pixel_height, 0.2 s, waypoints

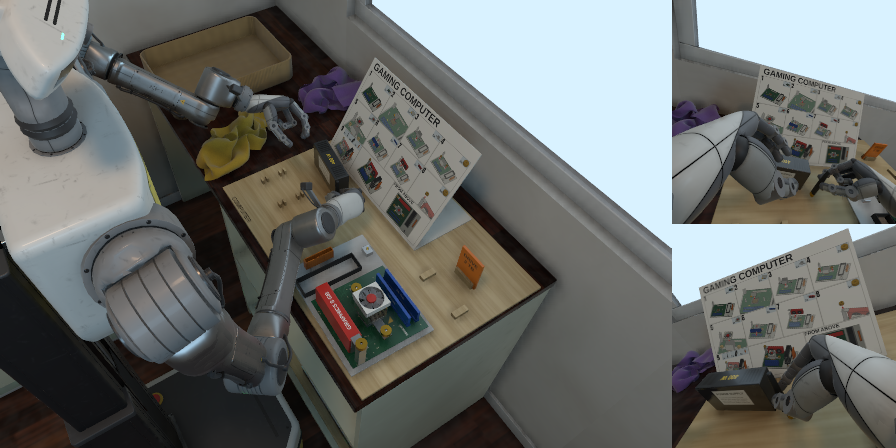R 10 1052 905, -23 61 76, 96 0 29, 0, tips 16 37 134, 17 59 136, 7 48 72, -11 44 64. L -98 948 1003, 51 64 -58, -75 0 -66, 33, tips 15 -26 134, 25 -75 135, 7 -75 135, -11 -43 71. Base. Camera 1133, 0 79 61, 100 0 0

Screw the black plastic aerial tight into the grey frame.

R340189103500500500500t502517494i503484493m500500497r500501498 L295136184500500500499t500500500i500500500r500500500 B500500500
